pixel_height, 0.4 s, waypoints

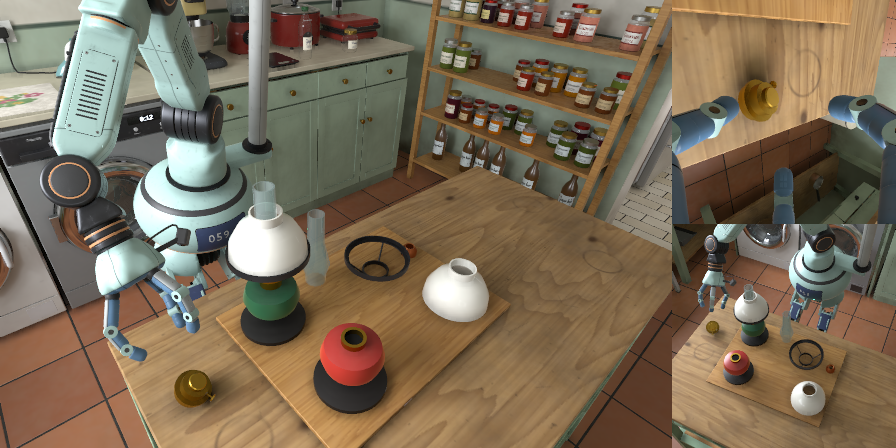R -232 505 422, 50 78 -38, 7 -47 -88, 80, tips 0 -48 147, 42 24 147, -42 24 147. Base. Camera 633, 2 58 82, 100 -4 0

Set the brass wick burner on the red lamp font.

R151339097515533481501t500500500i500500500m500500500
